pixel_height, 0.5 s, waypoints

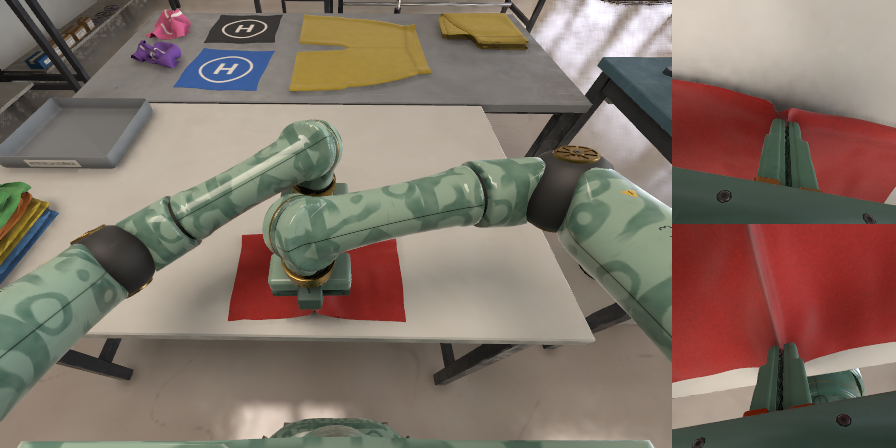R -36 475 186, 0 100 1, 100 0 1, 2. L -35 475 320, 0 100 -1, 100 0 1, 2. Base. Head 0 54. Camera 515, 0 81 59, 100 0 0

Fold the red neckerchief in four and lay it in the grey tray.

R313290068499501500499 L316223069500500500499 B500500500
